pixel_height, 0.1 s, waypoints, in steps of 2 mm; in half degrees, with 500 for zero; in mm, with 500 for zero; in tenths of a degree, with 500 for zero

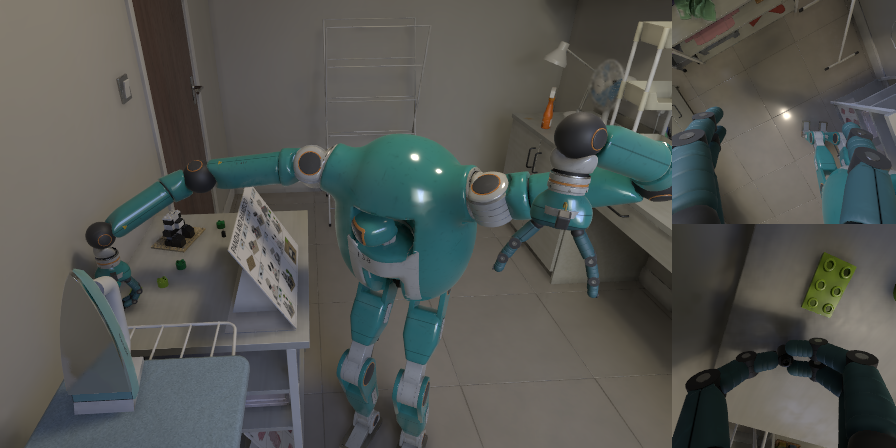R -618 853 1039, 1 100 -1, 85 -1 53, 6, tips 0 -13 129, 12 9 130, -12 10 130. L 350 466 641, -10 98 -20, -89 0 45, 126, tips 0 75 145, 12 -74 147, -12 -74 147. Base. Camera 1618, 0 49 87, 100 1 0

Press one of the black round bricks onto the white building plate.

R123298390500500500494t500505498i500497498m500495498 L544273576501500500500 B500500500
